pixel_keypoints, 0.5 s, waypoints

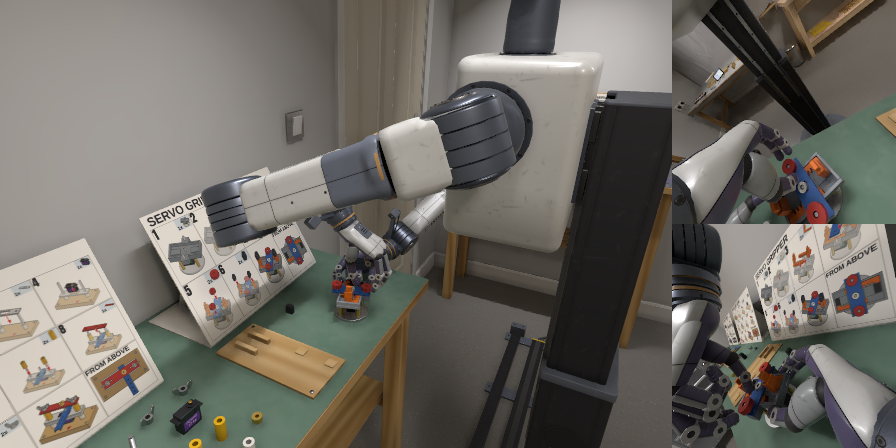R 43 142 1047, -15 62 -77, -99 -5 16, 47, tips 15 15 124, 24 77 125, 6 77 125, -10 43 56, -22 42 51. L 67 131 985, 1 92 40, -92 -15 37, 26, tips 16 -27 124, 24 -68 126, 6 -68 125, -10 -40 64, -21 -38 57. Base. Camera 596, -1 -92 -39

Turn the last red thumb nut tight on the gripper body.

R523537500528588501506585499t500514498i499492499m500494499r500499500l500500500 L531517506522588501538591509t499491501i499506500m500504501r500500502l500500502 B500500500
